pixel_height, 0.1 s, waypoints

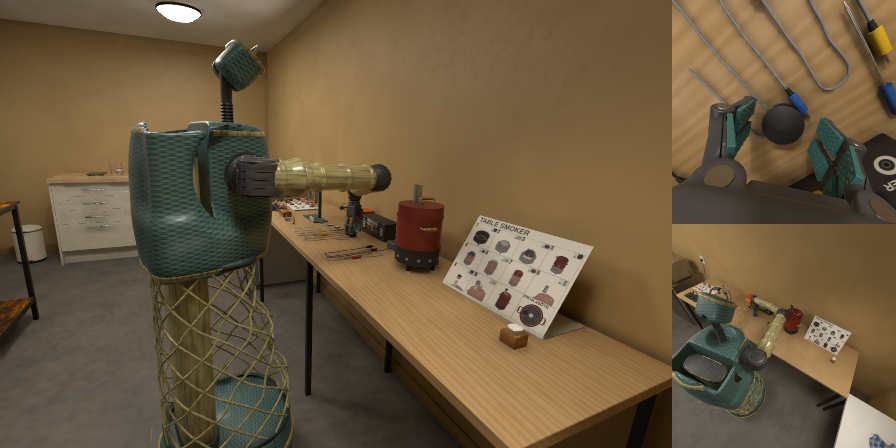R 113 509 1881, 0 100 0, 53 0 85, 78. Base. Camera 545, 1 24 97, 100 -3 0

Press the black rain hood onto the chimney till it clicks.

R352230031500498500500 B500500500
